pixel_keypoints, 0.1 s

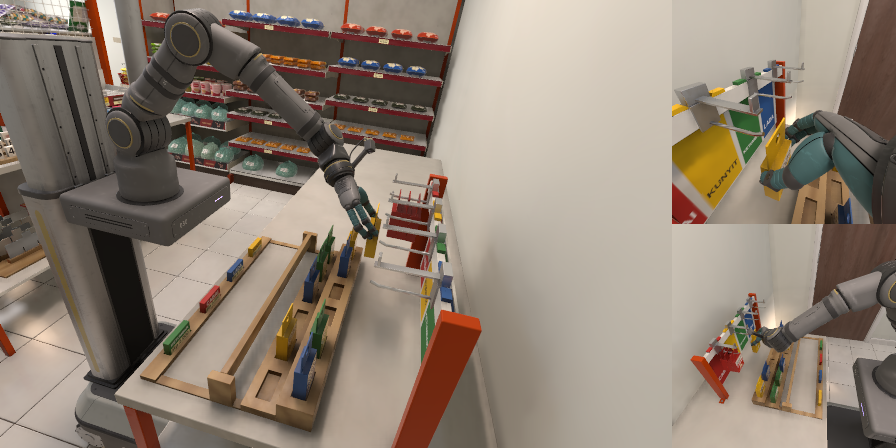R 77 3 652, 61 76 24, -23 45 -86, 45, tips 13 10 105, 17 68 105, 3 68 105. Base. Camera 1313, 11 -87 -48

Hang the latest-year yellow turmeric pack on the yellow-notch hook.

R503431499539493490537510509t500511499i501492500m500496499 B500500500
